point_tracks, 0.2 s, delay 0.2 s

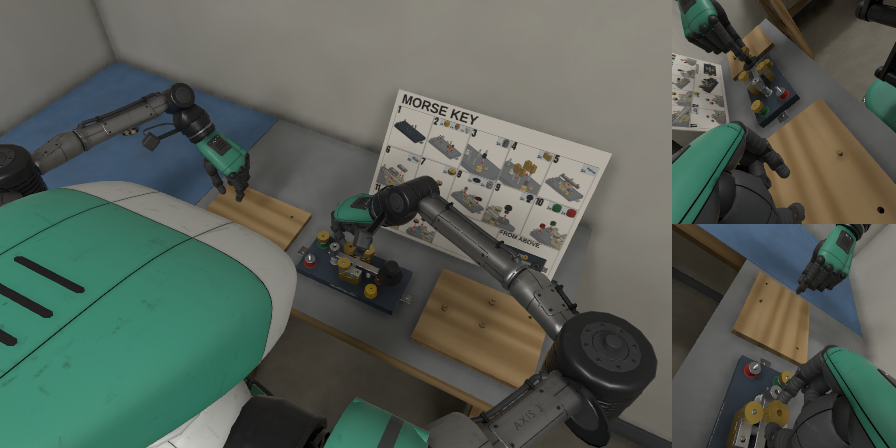R 28 41 916, 0 65 76, -77 -49 41, 10, tips 15 29 124, 15 64 125, 6 45 63, -10 42 56, -22 42 50. L -229 -67 1041, -1 64 77, -87 -39 31, 15, tips 15 -25 124, 15 -68 126, 6 -43 74, -10 -40 66, -21 -39 59. Base. Camera 849, 1 -64 -77
0: (351.4, 201.5, 0.824)
1: (355.9, 248.4, 0.910)
2: (343.5, 240.3, 0.922)
3: (0.015, 0.029, 0.124)
4: (0.015, 0.064, 0.125)
5: (0.006, 0.045, 0.063)
6: (-0.010, 0.042, 0.056)
7: (-0.022, 0.042, 0.050)
10: (219.8, 150.0, 0.949)
11: (222.8, 189.0, 1.047)
12: (235.9, 195.0, 1.036)
13: (0.015, -0.025, 0.124)
14: (0.015, -0.068, 0.126)
15: (0.006, -0.043, 0.074)
16: (-0.010, -0.040, 0.066)
17: (-0.021, -0.039, 0.059)
base: (0.000, 0.000, 0.000)

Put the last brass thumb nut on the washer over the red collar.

0: (318.1, 192.4, 0.841)
1: (323.8, 237.5, 0.929)
2: (315.0, 233.4, 0.936)
3: (0.016, 0.042, 0.120)
4: (0.017, 0.052, 0.122)
7: (-0.021, 0.042, 0.051)
10: (219.8, 150.0, 0.949)
11: (222.9, 189.1, 1.047)
12: (235.9, 195.0, 1.036)
16: (-0.010, -0.040, 0.065)
